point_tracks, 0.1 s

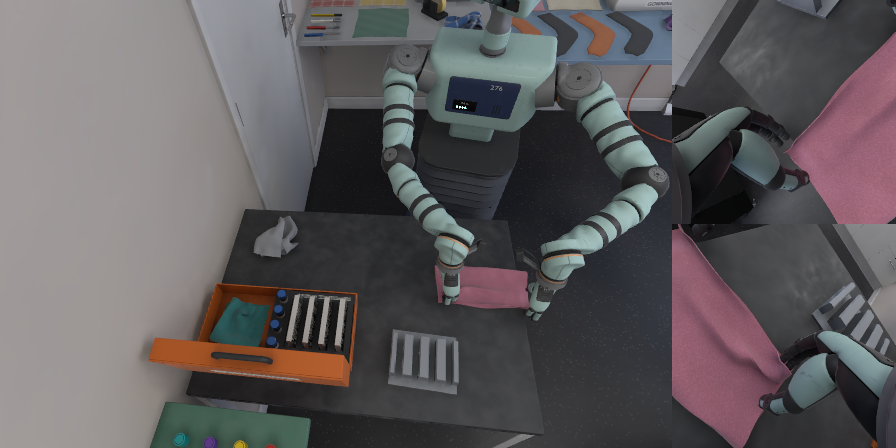R 305 171 1058, 9 21 97, -1 98 -21, 44, tips 12 11 105, 18 68 105, 4 68 105. L 505 201 1014, 15 22 96, 15 -97 19, 44, tips 13 -11 104, 18 -68 105, 3 -68 105. Base. Camera 1010, -8 -59 -80
0: (455.6, 283.0, 0.941)
1: (445.7, 273.5, 1.064)
2: (446.9, 297.3, 1.051)
3: (0.012, 0.011, 0.105)
4: (0.018, 0.068, 0.105)
5: (0.004, 0.068, 0.105)
10: (543.8, 298.0, 0.899)
11: (527.6, 287.1, 1.020)
12: (526.3, 311.8, 1.008)
13: (0.013, -0.011, 0.104)
14: (0.018, -0.068, 0.105)
15: (0.003, -0.068, 0.105)
base: (0.000, 0.000, 0.000)

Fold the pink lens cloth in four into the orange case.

0: (455.5, 282.3, 0.941)
1: (445.6, 273.9, 1.064)
2: (446.9, 297.8, 1.050)
3: (0.013, 0.011, 0.105)
4: (0.018, 0.069, 0.105)
5: (0.004, 0.068, 0.106)
10: (544.2, 298.2, 0.898)
11: (527.8, 287.2, 1.020)
12: (526.6, 312.0, 1.008)
13: (0.013, -0.010, 0.104)
14: (0.018, -0.069, 0.105)
15: (0.003, -0.067, 0.105)
